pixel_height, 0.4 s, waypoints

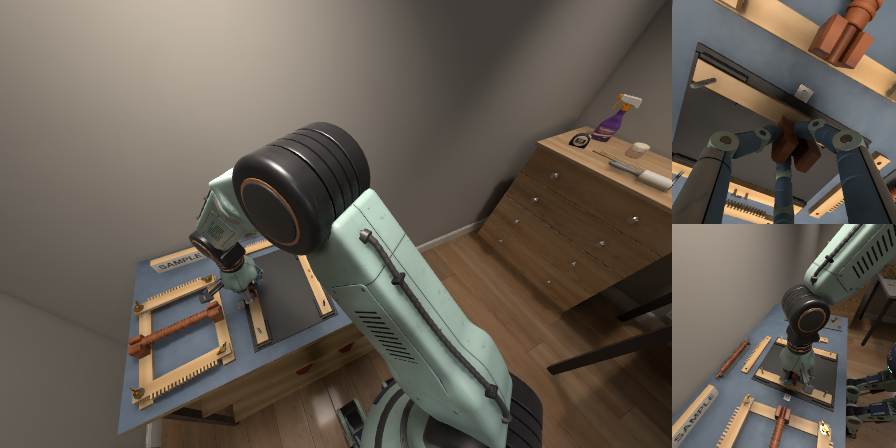R -249 637 314, 0 100 1, -42 0 91, 21, tips 0 -14 145, 19 10 146, -18 10 147. Base. Camera 710, 0 74 67, 100 0 0

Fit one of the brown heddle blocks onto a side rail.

R247292069500500501485t500505498i483495492m518496492 B500500500
